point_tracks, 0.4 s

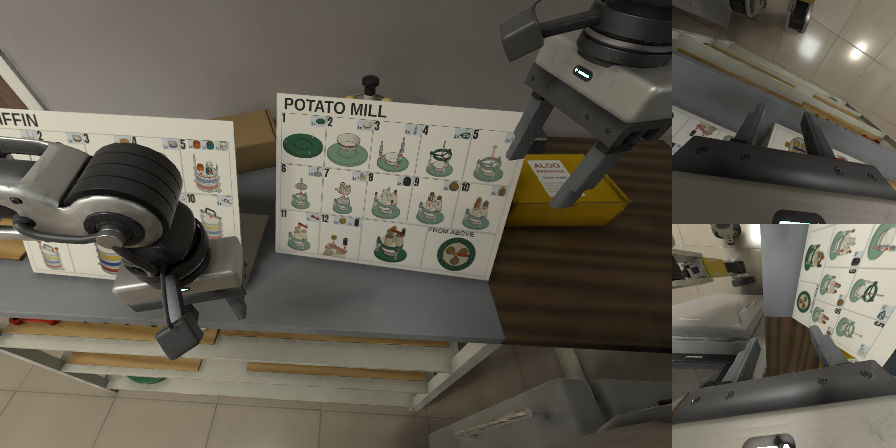R 223 -57 327, 0 64 77, -21 -75 63, 70. L -153 113 384, 0 64 77, -98 13 -11, 50. Base. Head -10 50. Camera 514, 0 -64 -77
0: (619.3, 51.5, 0.235)
1: (568.5, 199.3, 0.299)
2: (515.4, 146.0, 0.355)
10: (177.1, 260.1, 0.291)
11: (186.4, 316.2, 0.380)
12: (243.1, 307.0, 0.387)
base: (0.000, 0.000, 0.000)
head: (-0.176, 0.874)

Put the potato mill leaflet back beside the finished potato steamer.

done
